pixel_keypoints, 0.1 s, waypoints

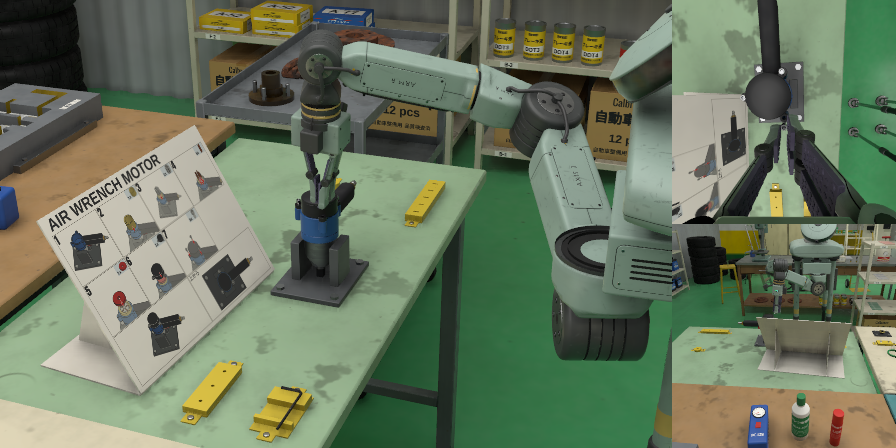R -25 -52 1688, -1 84 55, 92 23 -33, 7. Base. Camera 905, -1 -89 -45

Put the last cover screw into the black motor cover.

R484371505478462504490466506 B500500500
